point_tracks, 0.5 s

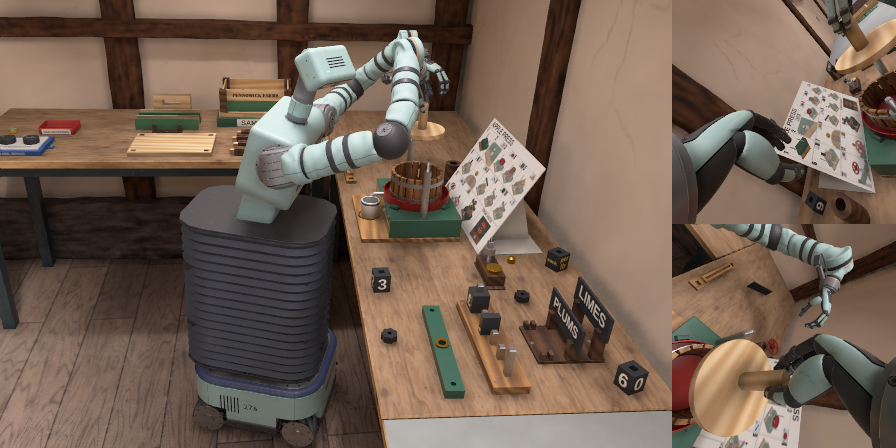R 251 -337 1826, 31 87 38, 20 -45 87, 19, tips 13 20 105, 18 52 105, 3 50 105. L 328 -429 2074, 20 95 23, -65 -4 76, 32, tips 13 -17 105, 18 -62 106, 3 -62 105. Base. Camera 1689, 3 -88 -47
0: (411.5, 65.4, 1.780)
1: (421.9, 107.7, 1.810)
2: (423.0, 103.8, 1.843)
3: (0.013, 0.020, 0.105)
4: (0.018, 0.052, 0.105)
5: (0.003, 0.050, 0.105)
10: (429.3, 54.0, 2.047)
11: (429.5, 92.2, 2.094)
12: (441.8, 90.3, 2.055)
13: (0.013, -0.017, 0.105)
14: (0.018, -0.062, 0.106)
15: (0.003, -0.062, 0.105)
base: (0.000, 0.000, 0.000)

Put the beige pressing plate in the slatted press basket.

0: (408.4, 95.7, 1.821)
1: (418.8, 135.8, 1.857)
2: (419.4, 133.1, 1.878)
3: (0.015, 0.040, 0.099)
4: (0.017, 0.039, 0.100)
5: (0.004, 0.043, 0.101)
10: (429.4, 54.0, 2.047)
11: (429.6, 92.2, 2.094)
12: (441.9, 90.4, 2.055)
14: (0.018, -0.062, 0.105)
base: (0.000, 0.000, -0.001)
